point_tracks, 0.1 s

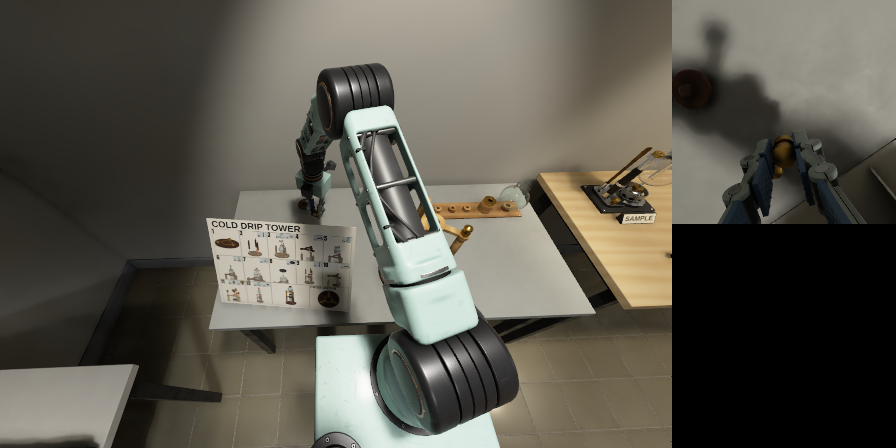R -71 -45 939, -1 57 82, 88 39 -26, 21. Base. Camera 1575, 0 -58 -82
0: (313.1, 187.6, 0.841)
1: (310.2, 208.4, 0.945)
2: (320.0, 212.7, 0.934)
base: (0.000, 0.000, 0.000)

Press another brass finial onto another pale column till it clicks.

0: (324.8, 182.4, 0.806)
1: (322.0, 205.3, 0.908)
2: (329.5, 208.5, 0.900)
